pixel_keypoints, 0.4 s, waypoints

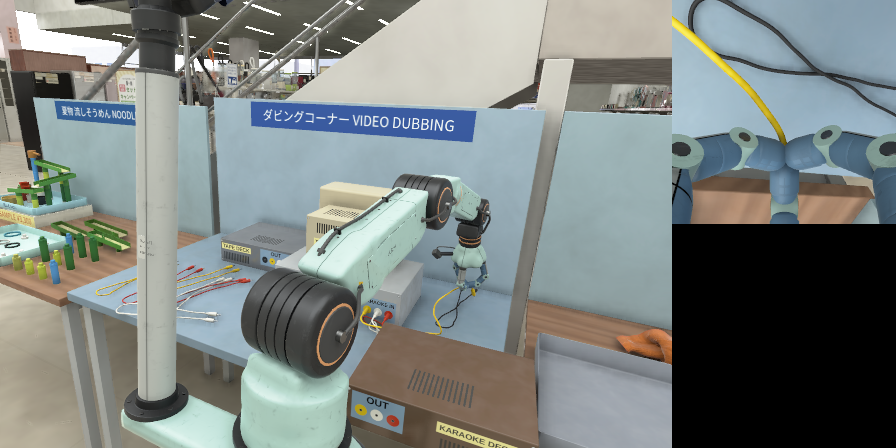R 389 186 1191, 9 89 45, 62 -41 67, 0, tips 0 -7 133, 8 5 133, -7 4 134. Base. Camera 622, 4 -96 -29

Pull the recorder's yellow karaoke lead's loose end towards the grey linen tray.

R640573486635629479638624481t500506495i491495493m510494493
